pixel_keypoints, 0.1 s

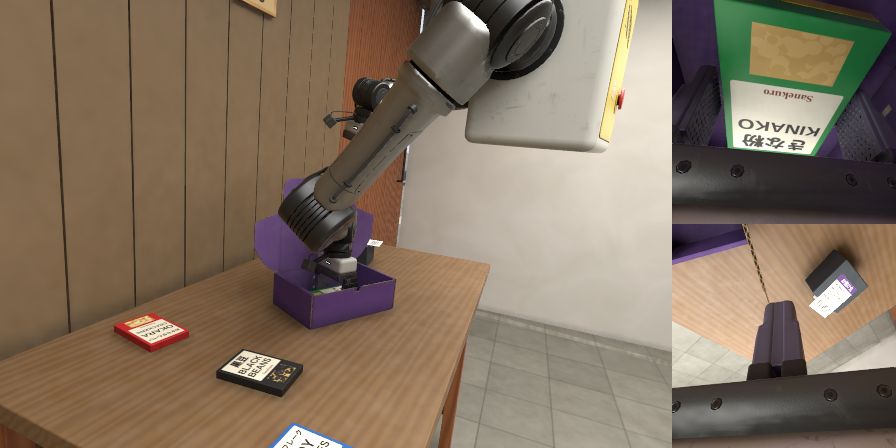R 53 -168 1132, -20 91 37, -57 -42 71, 0. L -4 176 1063, -8 98 21, -60 -21 77, 94. Base. Camera 424, 8 -98 -21

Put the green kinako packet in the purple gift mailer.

R529337500 L501533500483591502513615497
